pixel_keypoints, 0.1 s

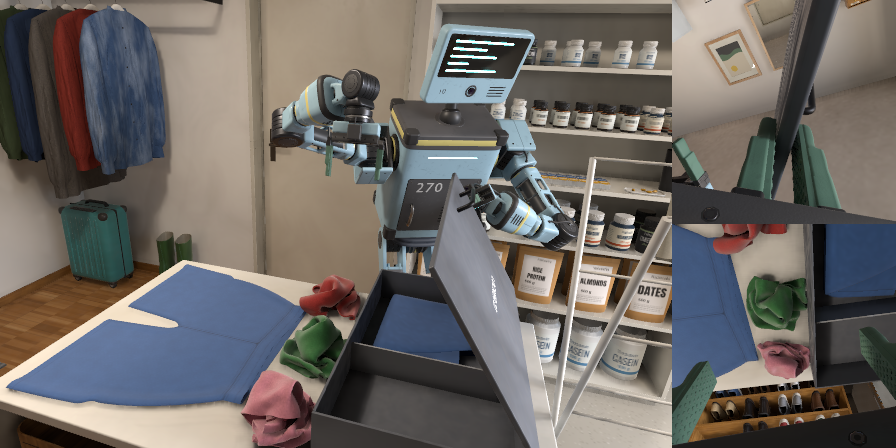R 41 -124 1076, -9 99 9, 98 11 -17, 110. L 343 -57 1141, -42 10 -90, 81 -41 -43, 14. Base. Camera 1467, 4 -94 -35

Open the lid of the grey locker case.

R520349500 L645457492645456491635462488 B500500500
